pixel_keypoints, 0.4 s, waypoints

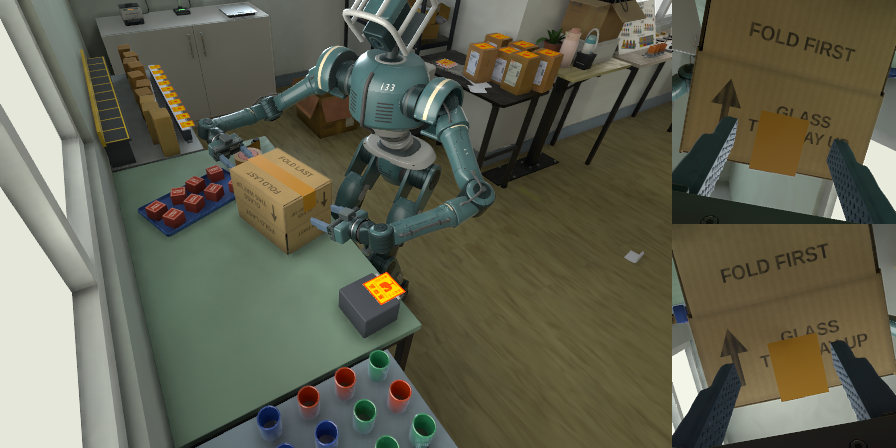R -311 -204 1329, 69 63 -35, 70 -47 54, 70. L -32 -25 1134, -70 -29 65, -70 48 -54, 70. Base. Camera 880, 1 -75 -66

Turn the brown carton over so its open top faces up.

R391392492402429492423414493 L510499529469494526491472526 B500500500
